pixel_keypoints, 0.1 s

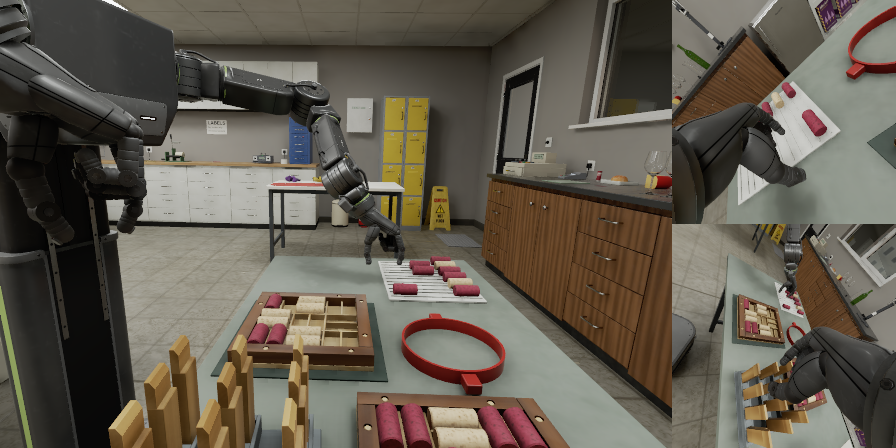R -180 0 255, -1 98 21, 64 -15 75, 15, tips 12 20 104, 13 60 105, 5 36 62, -9 34 55, -18 32 50. L 107 80 756, -1 98 20, -100 -2 2, 36, tips 13 -6 105, 12 -73 106, 5 -36 62, -8 -34 56, -18 -33 50. Base. Camera 301, 2 -98 -21

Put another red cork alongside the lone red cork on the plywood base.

R236243484235510494284500482t500500500i500500500m500500500r500500500l501500499 L550473496535554496560554496t500500500i500501500m500500500l500500500 B522483500
